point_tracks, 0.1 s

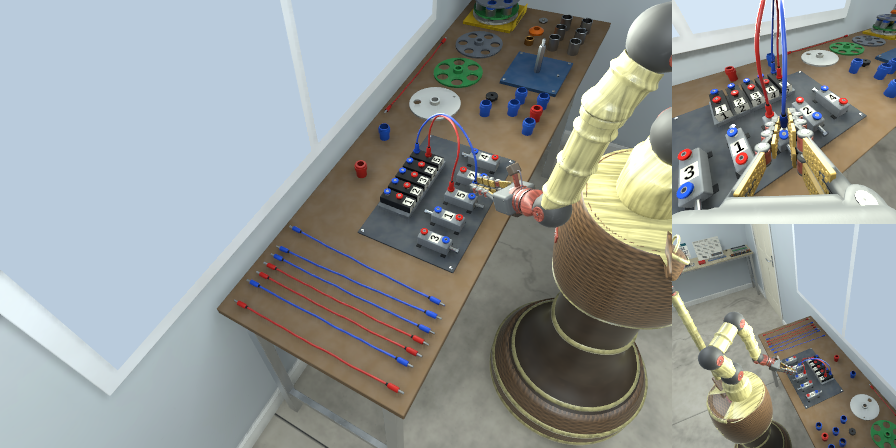R 395 -104 1377, -34 -26 91, 88 -42 21, 12. Base. Camera 2012, -11 -62 -78
0: (506.2, 194.2, 1.268)
1: (473.3, 187.6, 1.373)
2: (482.9, 182.9, 1.380)
base: (0.000, 0.000, 0.000)

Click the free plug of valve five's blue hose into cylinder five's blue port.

0: (505.7, 194.7, 1.271)
1: (474.6, 186.8, 1.377)
2: (480.5, 183.8, 1.382)
